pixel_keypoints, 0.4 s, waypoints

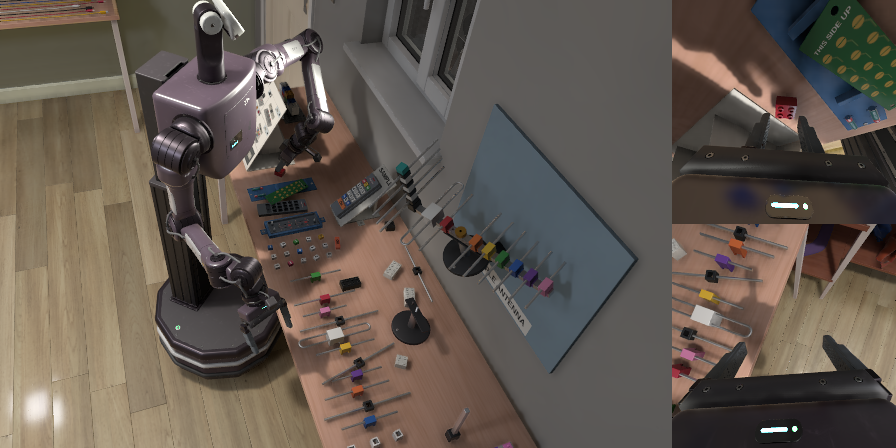R -175 305 1533, 26 86 43, -70 48 -53, 110. L -204 -221 2107, -47 45 76, -43 64 -64, 39. Base. Camera 1448, 9 -68 -73

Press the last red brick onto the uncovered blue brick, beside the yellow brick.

R421612499453645500417686500 L458392508441426506450410509 B500500500
